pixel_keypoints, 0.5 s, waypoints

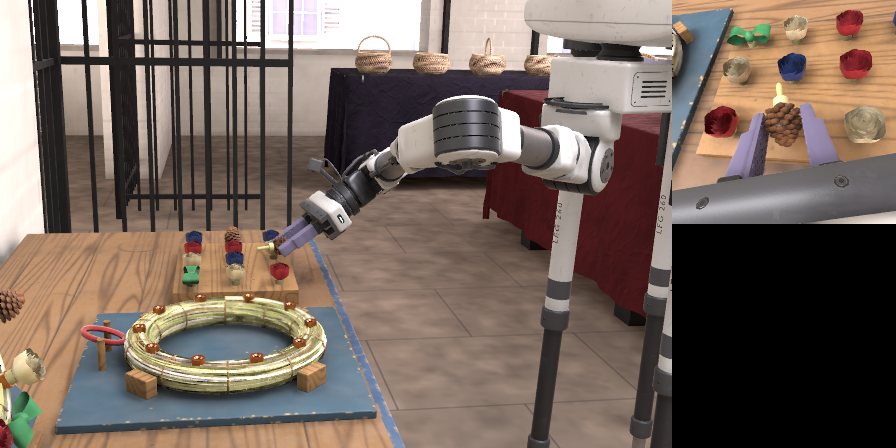R -96 39 1451, -79 59 -14, -36 -27 89, 31. Base. Camera 482, 2 -97 -26

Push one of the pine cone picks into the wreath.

R486417462449503473438488466 B500500500
